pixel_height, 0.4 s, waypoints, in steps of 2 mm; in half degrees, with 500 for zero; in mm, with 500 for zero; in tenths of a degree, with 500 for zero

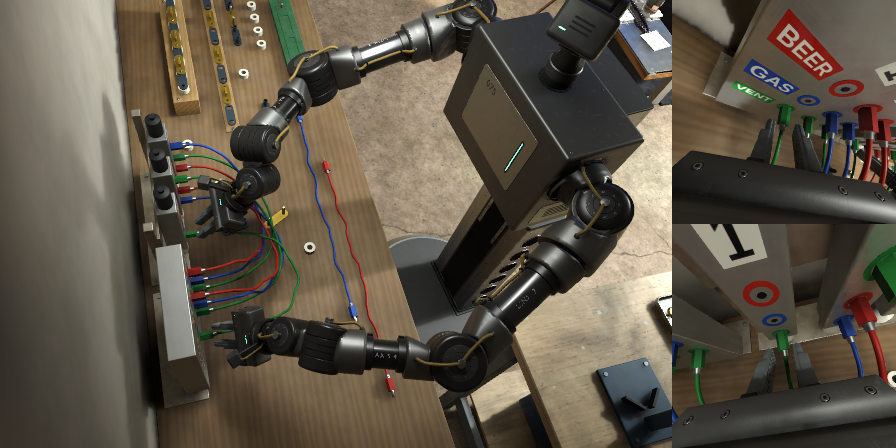R -192 1143 614, -63 76 -16, -25 0 97, 25. L -126 1144 361, -72 66 21, -21 -50 84, 25. Base. Camera 2125, 9 87 49, 99 -10 0

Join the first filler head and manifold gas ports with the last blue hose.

R211204531478504508500 L234327529505489514500
